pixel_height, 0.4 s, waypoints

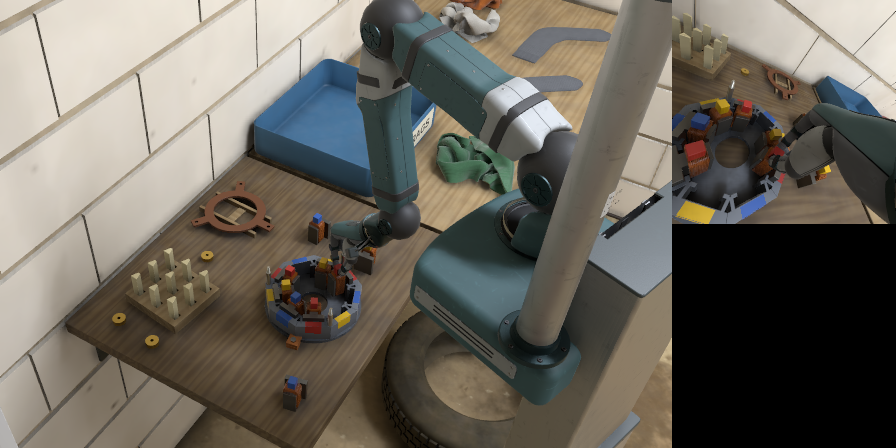R 62 1128 1077, -12 99 -8, -52 1 86, 3, tips 16 34 124, 16 58 126, 6 45 63. Base. Camera 1214, 3 68 73, 100 -5 0

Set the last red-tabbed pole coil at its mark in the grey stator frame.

R338268079501500501510t500492500i499509500m500500502 B500500500
